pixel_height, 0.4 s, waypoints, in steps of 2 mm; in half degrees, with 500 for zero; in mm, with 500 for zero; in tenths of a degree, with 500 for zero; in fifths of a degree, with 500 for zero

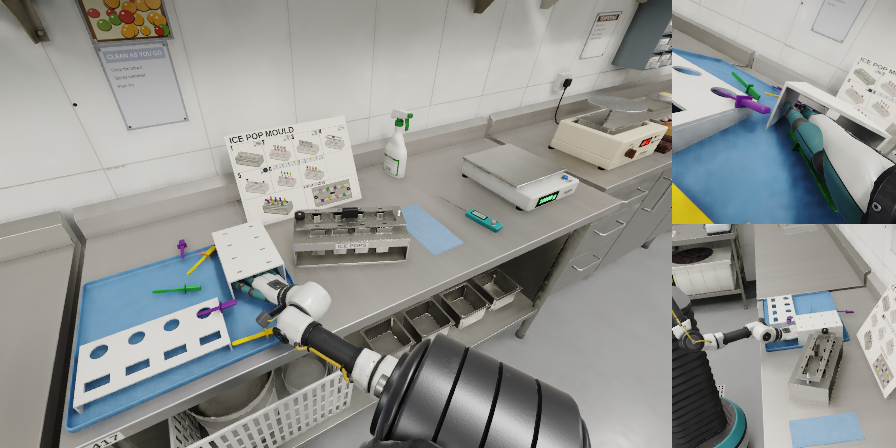R -215 695 549, -46 87 14, -56 -41 72, 30, tips 56 104 74, 27 143 97, 4 153 102, -18 145 97, -40 123 85. Base. Head -57 38. Camera 1572, 0 61 79, 100 0 0

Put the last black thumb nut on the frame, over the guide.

R253304434500500500499t500500500i500500500r500500500 B500500499
